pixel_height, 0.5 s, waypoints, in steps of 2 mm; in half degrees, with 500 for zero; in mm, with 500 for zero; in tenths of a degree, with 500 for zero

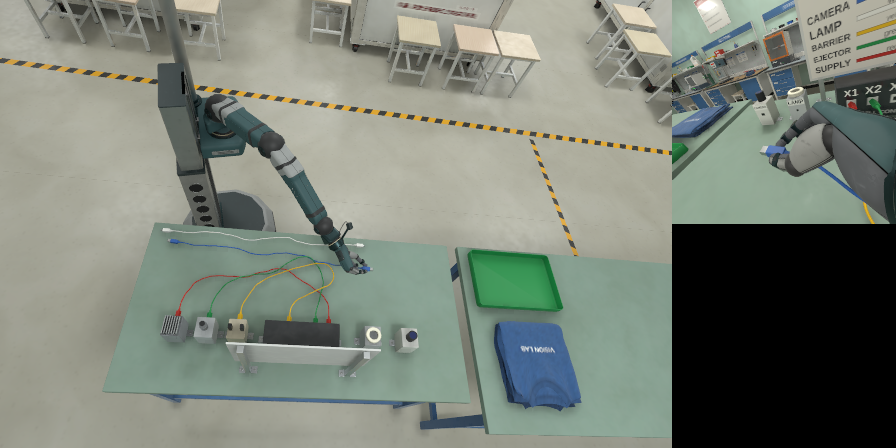R 296 1307 581, 86 51 -6, -8 0 -100, 3, tips 15 34 124, 17 58 125, 7 44 64. Base. Camera 2248, 12 85 51, 99 -14 0

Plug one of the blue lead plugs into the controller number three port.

R363268473500500500497t501516494i502485494m500501498 B500500500
